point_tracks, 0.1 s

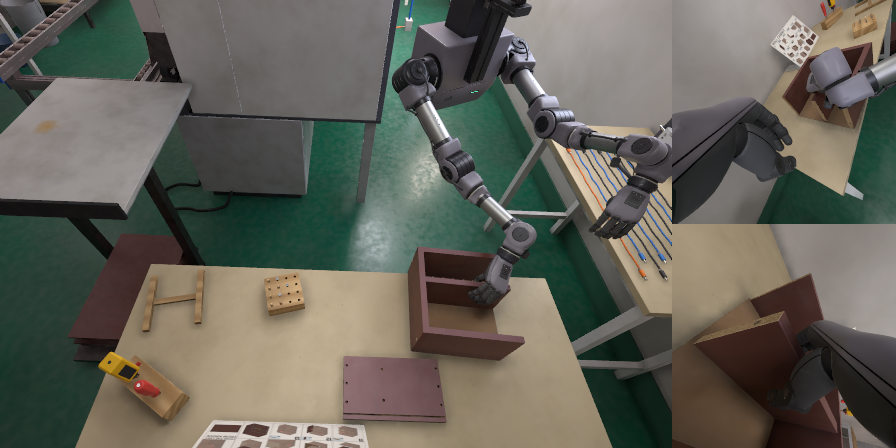R 452 215 1082, -52 48 70, -9 79 -61, 42, tips 15 18 124, 23 76 126, 5 75 125, -13 76 122, -34 76 109. L 761 8 986, -5 63 77, 64 -57 51, 16, tips 15 -32 124, 22 -63 125, 5 -62 125, -12 -63 122, -32 -64 110. Base. Camera 1855, 3 -61 -79
0: (509.3, 276.2, 0.997)
1: (474.6, 281.4, 1.101)
2: (477.7, 299.1, 1.063)
3: (0.015, 0.018, 0.124)
4: (0.023, 0.076, 0.126)
5: (0.005, 0.075, 0.125)
6: (-0.013, 0.076, 0.122)
7: (-0.034, 0.076, 0.109)
10: (625.5, 197.4, 0.893)
11: (597.4, 222.3, 0.995)
12: (594.4, 229.3, 0.977)
13: (0.015, -0.032, 0.124)
14: (0.022, -0.063, 0.125)
15: (0.005, -0.062, 0.125)
16: (-0.012, -0.063, 0.122)
17: (-0.032, -0.064, 0.110)
base: (0.000, 0.000, 0.000)

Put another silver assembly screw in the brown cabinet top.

0: (511.8, 275.2, 0.992)
1: (476.6, 280.5, 1.095)
2: (479.9, 298.4, 1.057)
4: (0.024, 0.076, 0.126)
5: (0.005, 0.076, 0.126)
6: (-0.013, 0.075, 0.122)
7: (-0.035, 0.076, 0.109)
10: (625.5, 197.4, 0.893)
11: (597.5, 222.2, 0.995)
12: (594.4, 229.3, 0.977)
15: (0.005, -0.063, 0.125)
16: (-0.013, -0.064, 0.122)
